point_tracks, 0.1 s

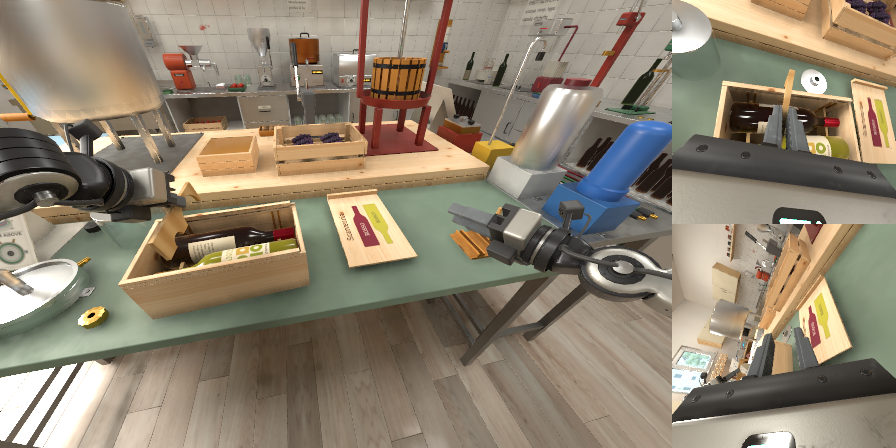R 239 -18 436, -55 -40 73, 58 45 68, 28. L -313 -42 435, 1 7 100, 99 -15 0, 7. Base. Camera 449, 0 -78 -63
0: (531.2, 241.9, 0.348)
1: (454.9, 207.4, 0.420)
2: (460.0, 219.4, 0.452)
10: (112.2, 187.5, 0.315)
11: (181.0, 200.3, 0.435)
12: (167.1, 202.4, 0.435)
base: (0.000, 0.000, 0.000)

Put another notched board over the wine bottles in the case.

0: (560.2, 233.3, 0.358)
1: (477.2, 211.6, 0.443)
2: (485.7, 221.0, 0.471)
10: (108.2, 196.6, 0.329)
11: (164.0, 210.0, 0.448)
12: (152.9, 211.5, 0.444)
